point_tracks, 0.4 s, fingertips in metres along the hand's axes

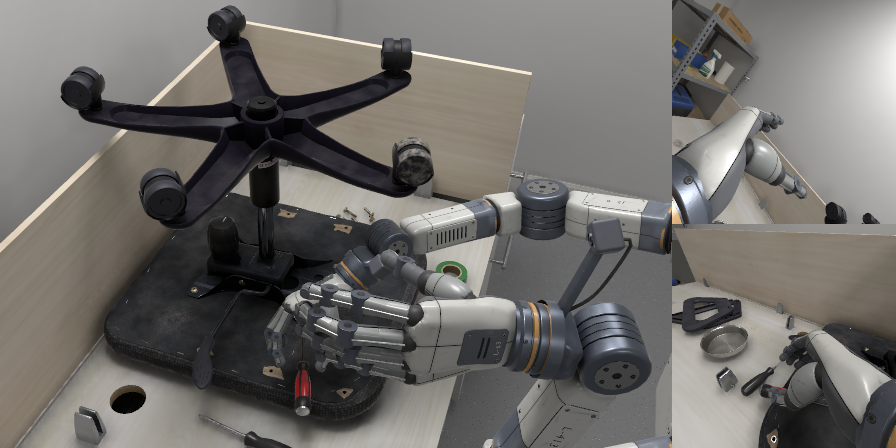R -53 205 1155, -16 98 8, -99 -16 -5, 45, tips 15 17 124, 21 77 125, 4 77 125, -12 77 121, -28 80 110. L 17 47 658, -79 -35 50, 60 -24 77, 96, tips 15 12 123, 21 -106 124, 4 -106 125, -13 -107 122, -28 -104 102. Camera 1033, 3 -77 -63
0: (312.3, 281.1, 1.145)
1: (321.2, 361.9, 1.157)
2: (278.4, 355.6, 1.153)
3 thumb: (0.015, 0.017, 0.124)
4 index: (0.021, 0.077, 0.125)
5 middle: (0.004, 0.077, 0.125)
6 ring: (-0.012, 0.077, 0.121)
7 little: (-0.028, 0.080, 0.110)
10: (477.4, 337.9, 0.598)
11: (391.0, 259.6, 0.703)
12: (313.0, 299.2, 0.614)
13 thumb: (0.015, 0.012, 0.123)
14 index: (0.021, -0.106, 0.124)
15 middle: (0.004, -0.106, 0.125)
16 ring: (-0.013, -0.107, 0.122)
17 little: (-0.028, -0.104, 0.102)

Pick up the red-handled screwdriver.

0: (315.1, 302.6, 1.109)
1: (324.7, 374.3, 1.158)
2: (281.7, 369.6, 1.151)
3 thumb: (0.015, 0.016, 0.124)
7 little: (-0.028, 0.079, 0.110)
